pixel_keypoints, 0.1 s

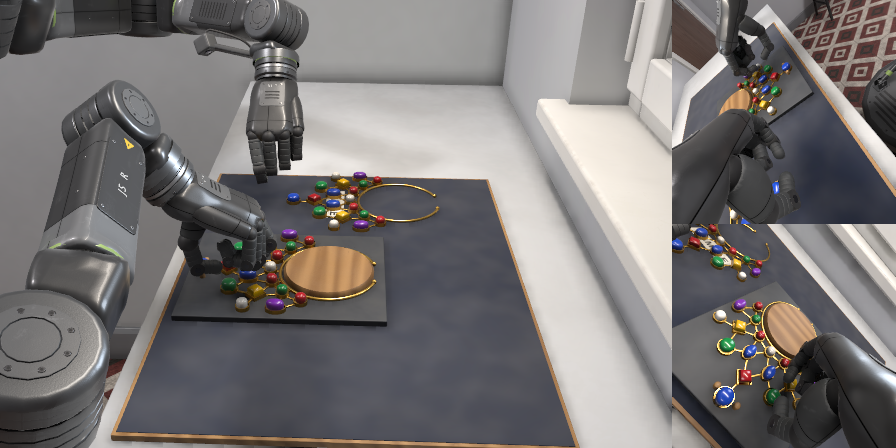R -120 58 834, -1 88 48, 97 -11 21, 7, tips 17 31 106, 18 63 108, 7 43 74, -10 40 65, -21 40 59. L -101 -65 1039, -1 88 48, 0 -48 88, 7, tips 17 -31 106, 18 -63 108, 6 -43 74, -10 -40 66, -21 -39 60. Base. Camera 491, 1 -88 -48

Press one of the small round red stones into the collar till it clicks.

R413410527409551527427548524t500504500i500495500m500500500r500500501l500499501 L425310500430424502428438498t500501500i500500500m500500500r500500500l501500500 B500500500
